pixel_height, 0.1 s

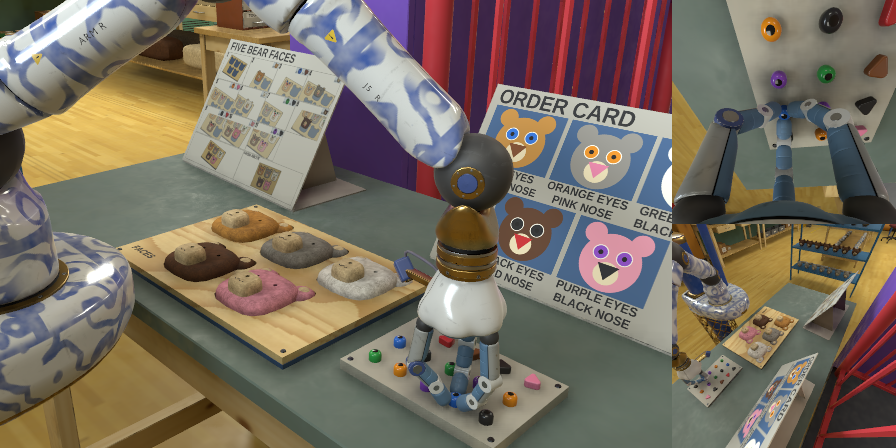R 132 460 630, 0 100 -1, 99 0 12, 9, tips 0 -12 146, 11 6 145, -11 7 146. Base. Camera 488, 0 38 92, 100 0 0

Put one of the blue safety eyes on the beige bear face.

R455390031500500500491t500514493i483490489m517490489 B500500500
